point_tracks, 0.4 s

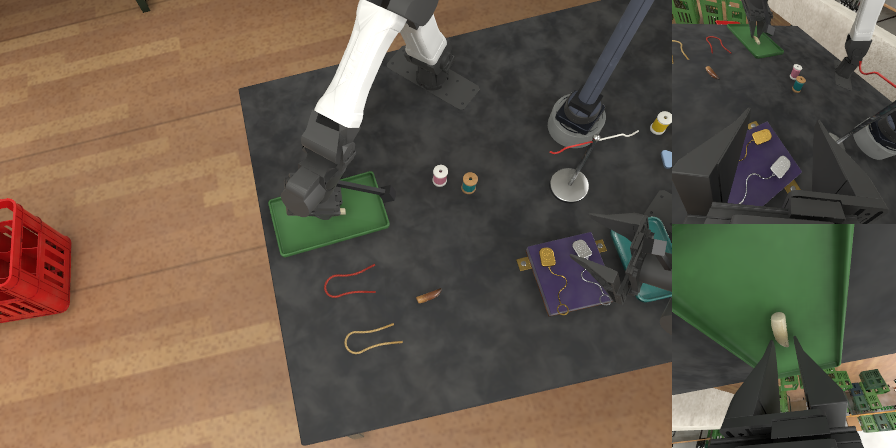R -19 -26 1209, -27 40 87, 12 92 -39, 23. L 411 22 1011, -76 -28 59, 47 -86 20, 75. Camera 1128, -11 -36 -93
0: (342.3, 181.7, 1.104)
1: (323.9, 200.1, 1.217)
2: (326.3, 220.0, 1.201)
10: (664.1, 259.4, 0.941)
11: (596.8, 211.5, 1.021)
12: (574.1, 261.6, 1.002)

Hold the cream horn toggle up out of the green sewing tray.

0: (342.6, 181.7, 1.105)
1: (324.6, 202.9, 1.216)
2: (326.3, 217.0, 1.205)
10: (664.0, 259.4, 0.941)
11: (596.8, 211.5, 1.021)
12: (574.1, 261.5, 1.002)
